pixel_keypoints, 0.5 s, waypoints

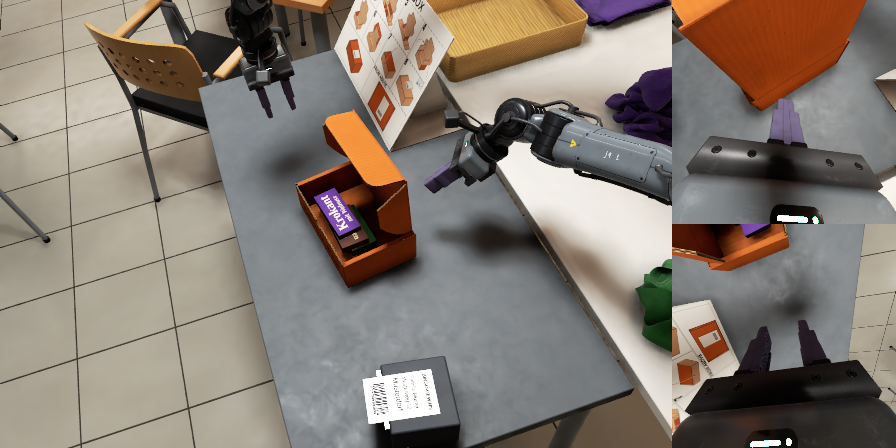R -118 -246 1310, 20 65 73, -93 36 -6, 40. L 185 -76 1188, -60 46 65, 28 -64 72, 0. Base. Camera 1052, -11 -61 -79

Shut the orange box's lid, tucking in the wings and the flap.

R427252499456316499430331499 L644389499597435499595444499 B500500491
